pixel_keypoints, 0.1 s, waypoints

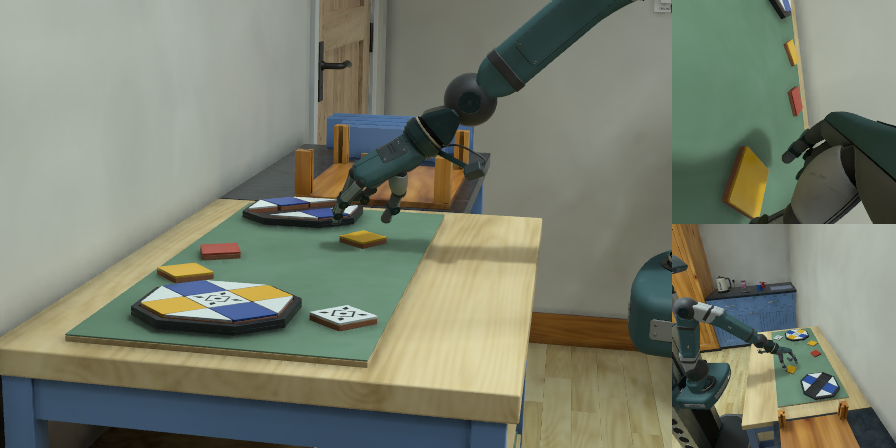R 40 -11 1667, -26 74 62, -91 3 -41, 44, tips 15 7 124, 15 87 126, 6 44 74. Camera 408, 2 -97 -22

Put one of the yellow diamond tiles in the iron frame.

R551403496544490498509494497i500500500m500500500
